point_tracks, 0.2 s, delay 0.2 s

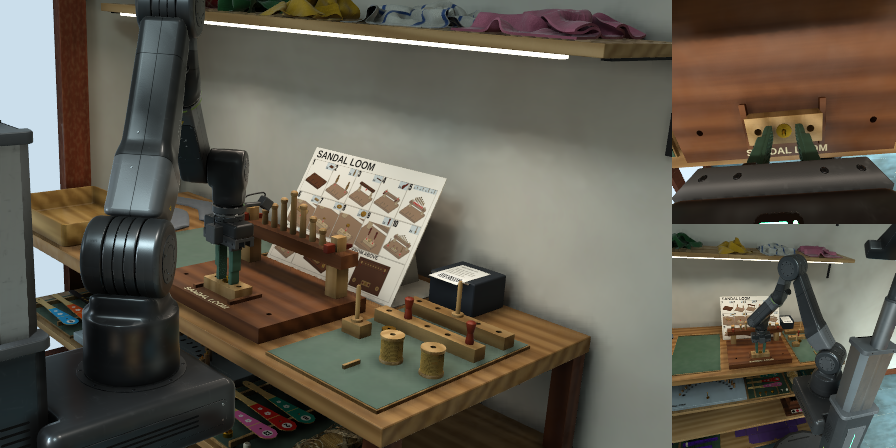R -221 105 1691, -5 96 27, 68 23 -70, 32. Base. Camera 626, 5 -96 -26
0: (227.8, 218.0, 1.659)
1: (219.4, 271.1, 1.709)
2: (234.1, 278.1, 1.673)
base: (0.000, 0.000, 0.000)

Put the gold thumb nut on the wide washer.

0: (239.7, 202.7, 1.640)
1: (230.9, 256.9, 1.690)
2: (246.0, 263.6, 1.654)
